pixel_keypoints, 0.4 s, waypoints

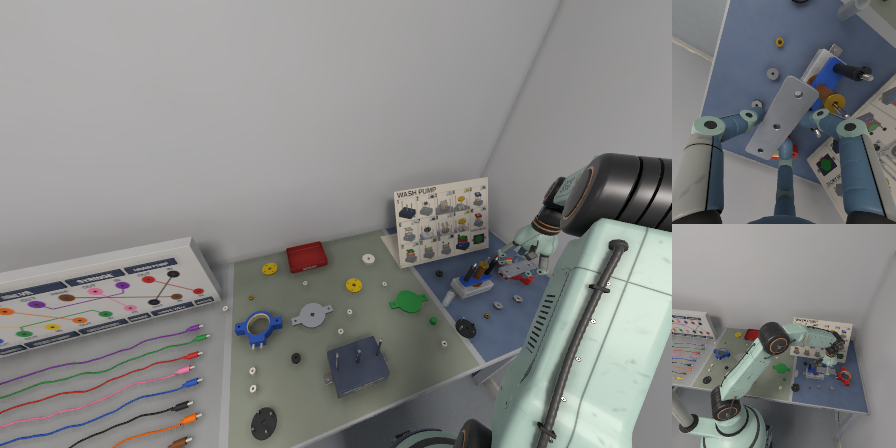R 549 128 686, 0 77 63, -30 -61 74, 41, tips 0 -32 147, 22 15 145, -22 15 146. Base. Camera 700, 0 -77 -64

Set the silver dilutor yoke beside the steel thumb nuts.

R697556561683601564670584545t500508498i496495498m504495498 B500500500
